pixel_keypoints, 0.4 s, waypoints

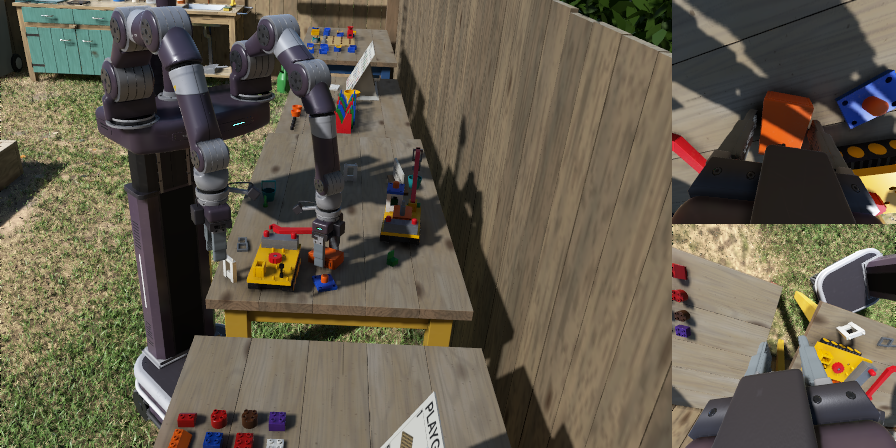R -266 57 1326, -4 88 47, -46 -43 77, 41. L -26 89 1684, -4 89 46, -47 39 -79, 74. Base. Camera 1677, 4 -89 -46

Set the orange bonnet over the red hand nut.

R377465500384547500376528500 L491489500485551510495539491 B500500500
